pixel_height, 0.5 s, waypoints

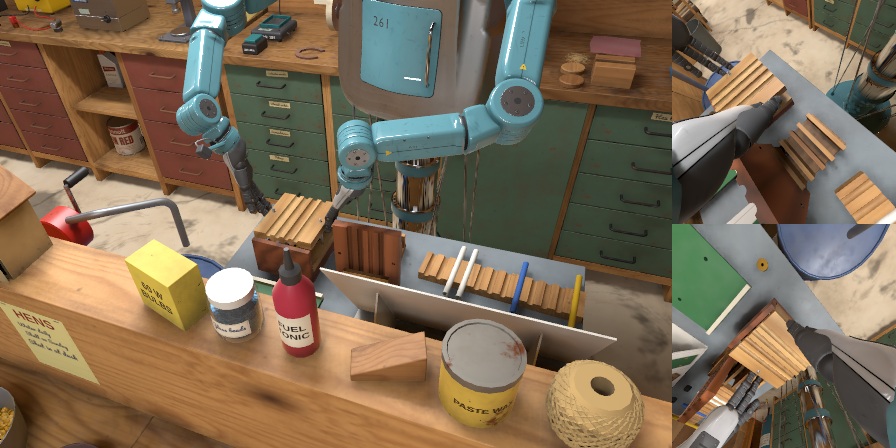R -158 645 897, 92 32 -24, -26 93 26, 29, tips 55 104 74, 27 143 98, 5 153 103. L 27 706 833, 50 86 -10, 77 -49 -41, 28, tips 56 -104 74, 26 -143 97, 5 -151 104. Base. Camera 835, -4 64 77, 100 6 0

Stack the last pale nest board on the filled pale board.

R283187190499500497486t500500500i500496504m501496505 L368223130501500502507t500500500i500500500m500488483 B500500500
